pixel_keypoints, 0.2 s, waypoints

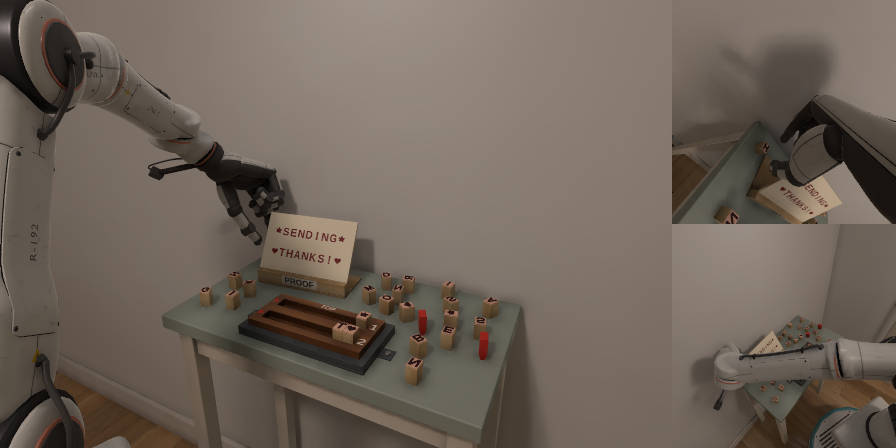R -163 16 976, 40 90 15, 40 -32 86, 23, tips 21 36 177, 22 97 178, 9 62 105, -14 58 94, -30 55 85. Base. Camera 1238, -3 -94 -33

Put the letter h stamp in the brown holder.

R406441507425518510433509504t500500500i499500500m500500500r500500499l500500500
